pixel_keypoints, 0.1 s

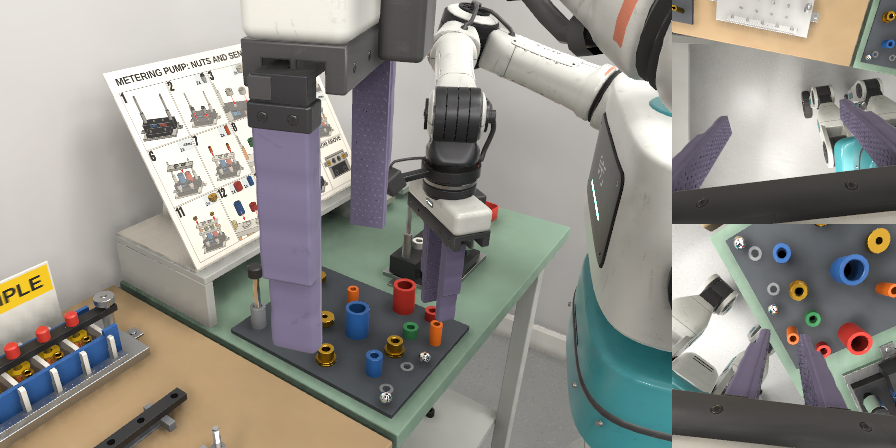R 136 104 781, 0 88 48, -31 -45 84, 33. L 2 20 353, 0 88 47, 31 -45 84, 128. Base. Camera 549, 0 -88 -47

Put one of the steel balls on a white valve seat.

R601516483601652482585617484 L503248500533472500457657501 B500500500
